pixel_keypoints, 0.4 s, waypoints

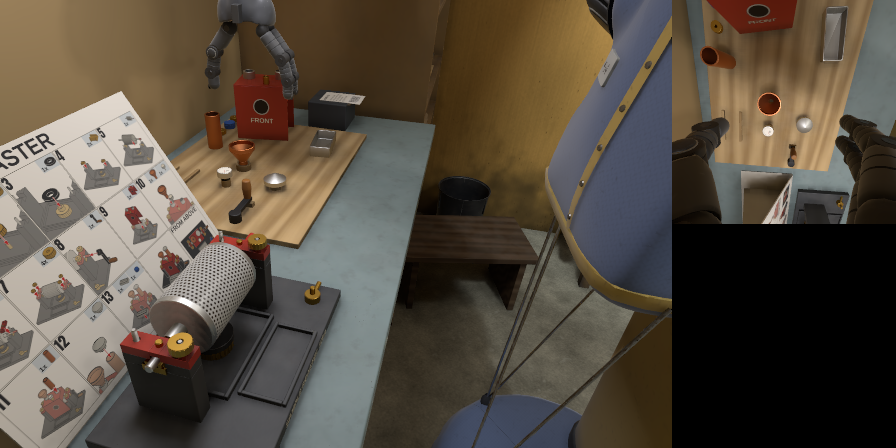R -172 -287 949, -2 84 54, 97 15 -19, 144, tips 0 -84 177, 15 83 178, -15 83 178. Camera 1293, 3 -84 -55

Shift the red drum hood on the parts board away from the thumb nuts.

R419178629387260613459266629t500499500i500500500m500500500
